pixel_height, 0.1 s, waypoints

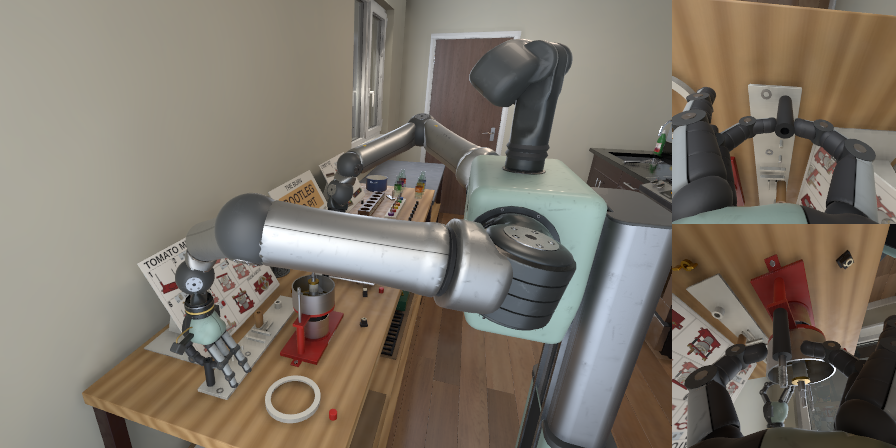R -26 514 955, -17 94 -29, 83 -2 -56, 34, tips 0 -27 129, 23 103 129, 0 25 131, -23 102 129. L -287 609 671, 0 100 0, -94 0 33, 15, tips 0 18 129, 23 -81 144, 0 -14 130, -23 -87 141. Base. Camera 676, 0 36 93, 100 -1 0

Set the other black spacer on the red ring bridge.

R339251210517486492501t500500500i500499500m500501500r500500500 L210335143500500500486t500494497i500503501m500509496r500503502 B500500500
